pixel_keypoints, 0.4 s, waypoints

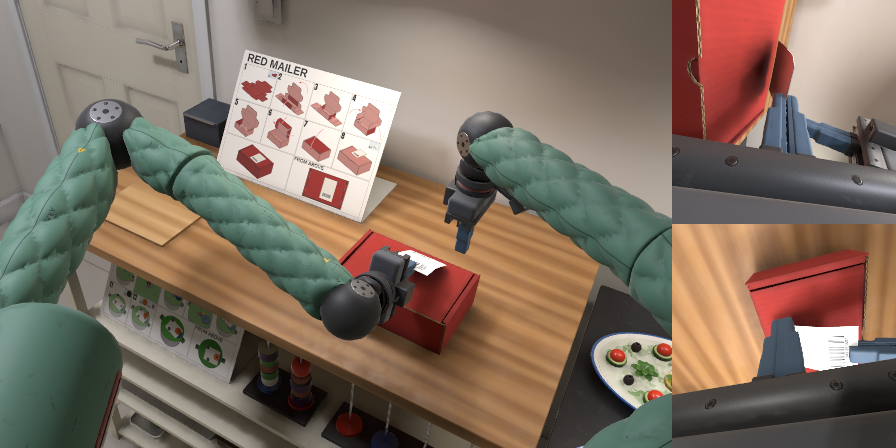R 222 36 1039, -4 79 61, -54 50 -68, 0. L 125 76 1027, 50 -23 84, 21 -91 -37, 0. Base. Camera 817, 4 -79 -61

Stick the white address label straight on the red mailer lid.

R600460556 L535620515567578514564593514 B500500500
